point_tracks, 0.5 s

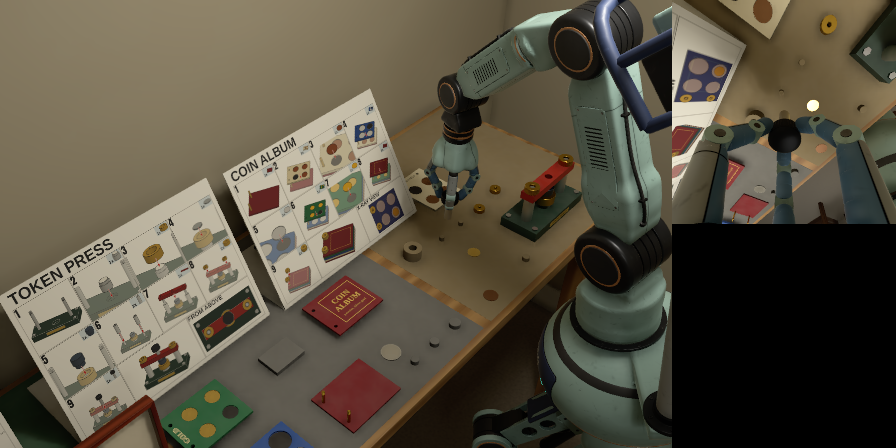R 236 -56 1609, -1 76 65, 78 41 -48, 30, tips 0 -22 146, 20 11 146, -20 12 145. Base. Camera 1132, 0 -76 -65
0: (455.0, 148.0, 1.531)
1: (438.8, 191.2, 1.621)
2: (459.2, 200.6, 1.597)
3: (0.000, -0.022, 0.146)
4: (0.020, 0.011, 0.146)
5: (-0.020, 0.012, 0.145)
base: (0.000, 0.000, 0.000)

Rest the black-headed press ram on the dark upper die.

0: (506.0, 118.4, 1.544)
1: (491.9, 163.0, 1.633)
2: (504.0, 171.2, 1.611)
3: (0.000, -0.008, 0.139)
4: (0.002, 0.002, 0.136)
5: (-0.003, 0.002, 0.137)
